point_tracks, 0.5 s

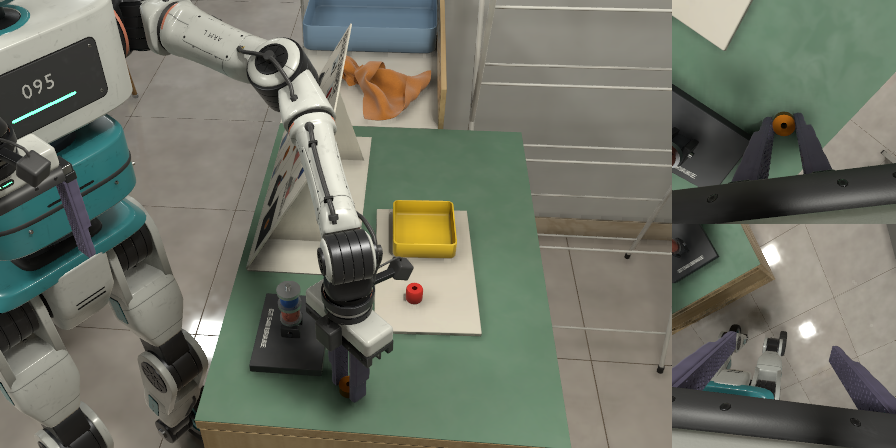R -363 63 871, 2 75 66, -66 51 -56, 128. L 19 234 1058, 2 75 66, 64 50 -58, 29. Base. Camera 892, -2 -75 -66
0: (2.6, 198.0, 0.791)
1: (87.1, 242.6, 0.912)
2: (-21.9, 310.0, 0.829)
10: (347.4, 329.0, 0.979)
11: (358.9, 393.0, 1.044)
12: (337.3, 372.1, 1.072)
base: (0.000, 0.000, 0.000)

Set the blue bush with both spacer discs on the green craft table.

0: (2.5, 198.0, 0.791)
1: (87.1, 242.6, 0.912)
2: (-21.9, 310.0, 0.830)
10: (347.3, 327.3, 0.977)
11: (364.6, 397.0, 1.035)
12: (331.9, 365.5, 1.078)
